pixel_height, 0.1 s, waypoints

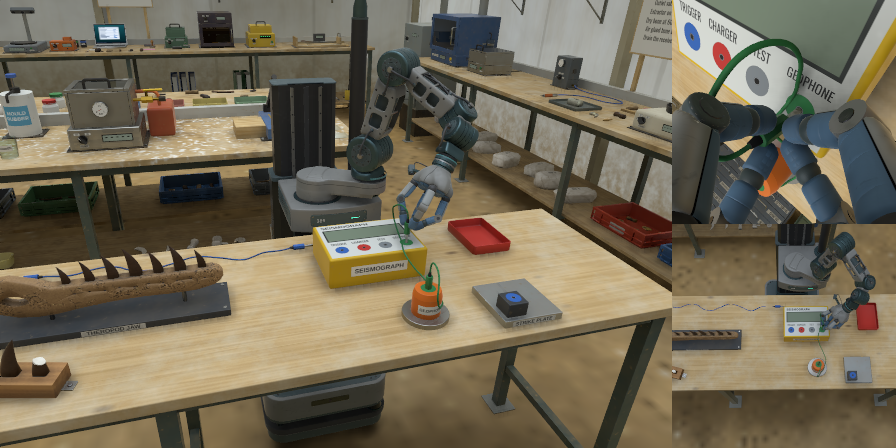R 206 561 1144, -46 80 -39, 89 37 -27, 12, tips 0 -21 157, 12 0 154, 0 10 154, -20 0 156. Base. Camera 695, 1 44 90, 100 -1 0

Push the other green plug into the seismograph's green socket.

R412223132500500500488t500505497i496500498m500497498r508500497 B500500500
